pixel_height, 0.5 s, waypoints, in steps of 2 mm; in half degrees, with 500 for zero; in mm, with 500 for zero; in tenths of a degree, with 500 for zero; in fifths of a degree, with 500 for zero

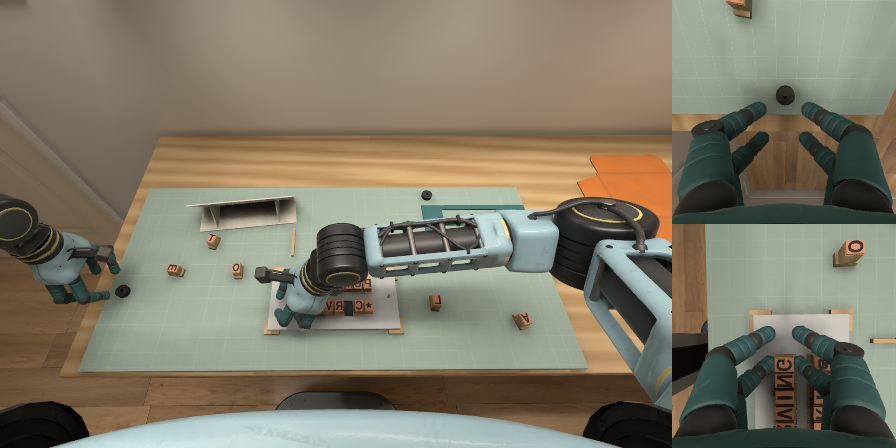R -85 576 190, -42 91 0, -1 0 100, 16, tips 19 -16 131, 19 16 131, -19 17 131, -19 -17 131. L -450 565 230, 0 100 0, 0 0 -100, 34, tips 19 25 131, 19 -26 131, -19 -25 131, -19 25 131. Base. Head 0 57. Camera 1430, 0 84 54, 100 0 0

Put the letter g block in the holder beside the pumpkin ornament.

R289303427500500500522t500489500i500512500m500502498r500498498 L098281432i500500500m500500500r500500500
